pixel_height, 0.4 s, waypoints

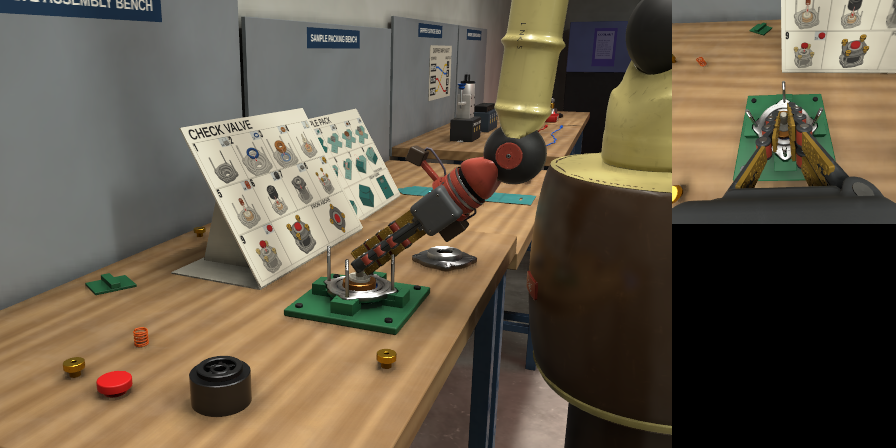R 45 314 956, -71 64 30, 38 -1 92, 11. Base. Camera 390, 0 26 97, 100 0 0

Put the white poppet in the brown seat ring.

R365260074500500501513 B501500500
